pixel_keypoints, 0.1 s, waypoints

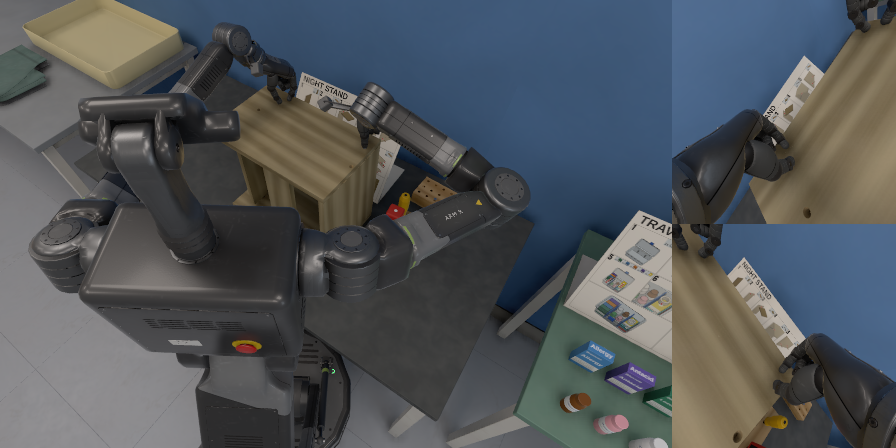R 77 -217 992, 0 55 83, 20 -82 54, 4, tips 15 33 124, 15 61 125, 6 44 75, -10 40 66, -22 39 60. L -147 -356 1086, 0 56 83, -88 39 -26, 5, tips 14 -33 124, 16 -61 125, 6 -44 74, -10 -40 66, -21 -39 60. Base. Camera 1050, 0 -56 -83

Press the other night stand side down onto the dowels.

R532328514528389510529377514t500500500i500500500m500500500r500500500l500501500 L443266518443325514453320517t501500500i499500501m500500500r499500500l501500500 B500500500
